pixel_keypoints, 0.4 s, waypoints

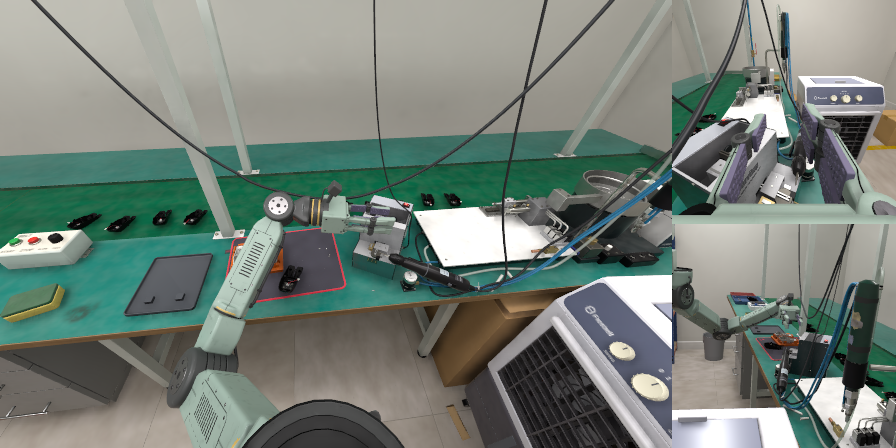R 115 -15 597, 99 8 7, 0 66 -75, 43. Base. Camera 544, 0 -75 -66

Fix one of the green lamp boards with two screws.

R523461436561482500566515472 B500500500
